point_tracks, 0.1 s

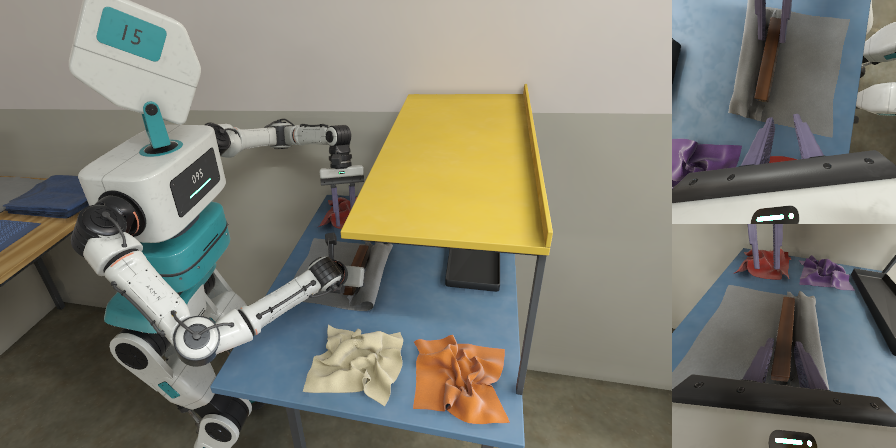R 43 141 1314, 27 11 96, 96 8 -28, 38. L 30 -8 1463, 9 98 19, -100 9 1, 36. Base. Camera 841, -9 -85 -52
0: (339.3, 273.7, 1.200)
1: (340.3, 273.1, 1.322)
2: (361.0, 275.4, 1.306)
10: (341.5, 181.4, 1.440)
11: (335.7, 221.3, 1.463)
12: (353.9, 219.7, 1.463)
base: (0.000, 0.000, 0.000)

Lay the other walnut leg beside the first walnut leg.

0: (338.4, 269.3, 1.190)
1: (339.4, 269.9, 1.313)
2: (360.2, 272.0, 1.297)
10: (341.5, 181.4, 1.440)
11: (335.6, 221.2, 1.463)
12: (353.8, 219.7, 1.463)
